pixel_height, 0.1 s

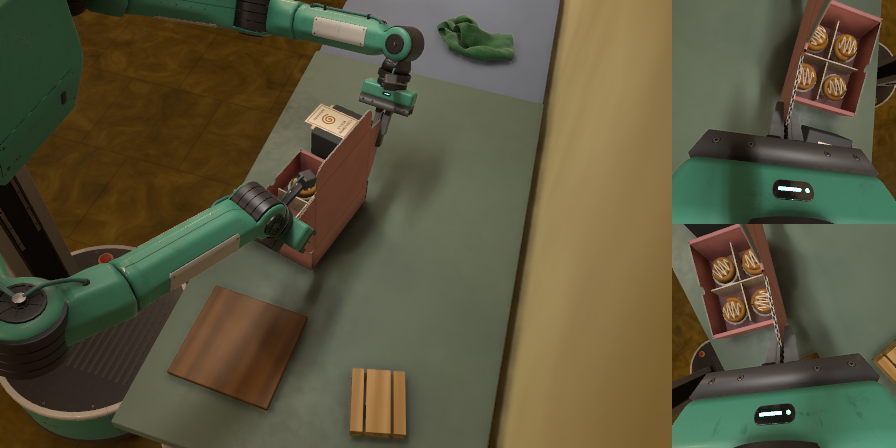R -28 948 698, 31 86 40, 80 -1 -60, 2. L 130 948 961, -20 87 -46, -91 1 41, 2. Base. Camera 1113, 4 79 61, 100 -4 0

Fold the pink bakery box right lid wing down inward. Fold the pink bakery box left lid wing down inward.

R295232164499518499502 L372138166499482499502 B500500500
